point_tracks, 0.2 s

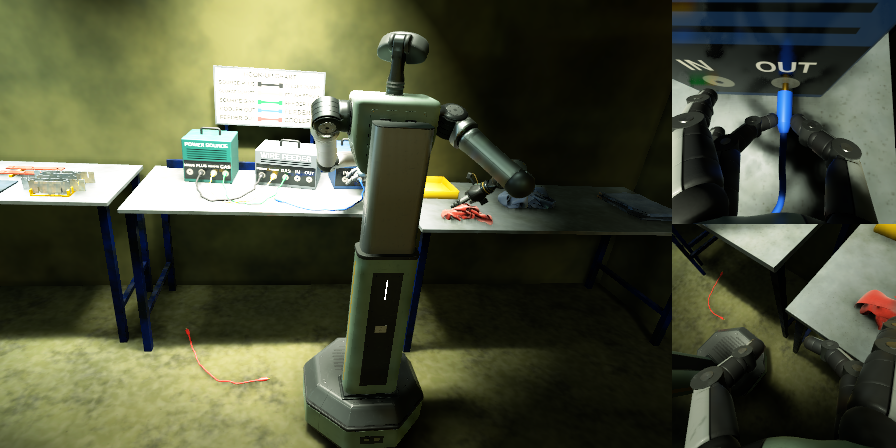R 554 -92 1977, -59 40 70, 66 -27 71, 43, tips 0 -31 144, 23 101 131, 0 30 146, -23 100 131. L 137 -236 2382, -19 47 86, 98 8 18, 11, tips 0 16 145, 23 -77 146, 0 -13 146, -23 -76 146. Base. Camera 1669, 7 -91 -41
0: (478.2, 190.9, 1.893)
1: (453.4, 204.4, 1.955)
2: (459.7, 201.1, 1.999)
3: (0.000, -0.031, 0.144)
4: (0.023, 0.101, 0.131)
5: (0.000, 0.030, 0.146)
6: (-0.023, 0.100, 0.131)
10: (365.6, 167.4, 2.279)
11: (362.8, 180.3, 2.385)
12: (357.2, 179.7, 2.380)
13: (0.000, 0.016, 0.145)
14: (0.023, -0.077, 0.146)
15: (0.000, -0.013, 0.146)
16: (-0.023, -0.076, 0.146)
base: (0.000, 0.000, 0.000)

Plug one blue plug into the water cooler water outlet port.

0: (478.3, 190.9, 1.893)
1: (453.4, 204.4, 1.955)
2: (459.7, 201.1, 1.999)
4: (0.023, 0.103, 0.128)
6: (-0.023, 0.103, 0.128)
10: (365.6, 167.3, 2.279)
11: (361.8, 180.2, 2.384)
12: (358.2, 179.8, 2.381)
13: (0.000, 0.003, 0.140)
14: (0.023, -0.076, 0.146)
15: (0.000, 0.005, 0.137)
16: (-0.023, -0.077, 0.145)
